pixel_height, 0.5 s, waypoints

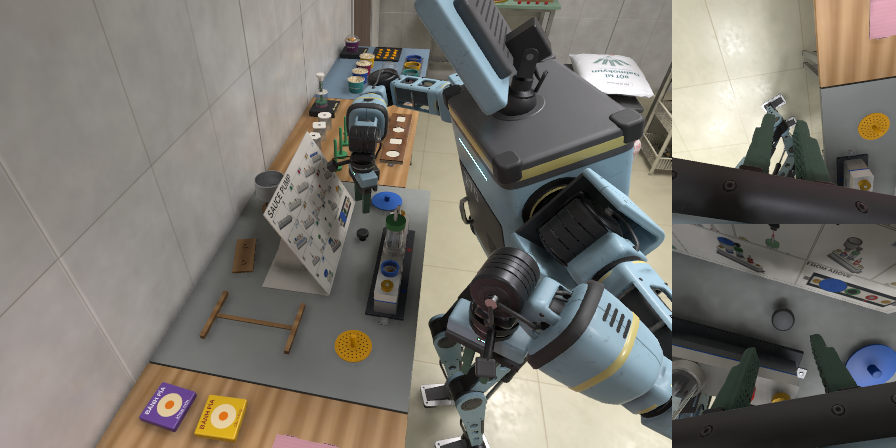R 55 776 1020, 0 100 0, -30 0 96, 53. L 208 639 390, 0 100 0, -82 0 57, 20. Base. Camera 916, -2 64 77, 100 3 0

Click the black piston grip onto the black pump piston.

R362232023500500501500 L475369276 B500500500
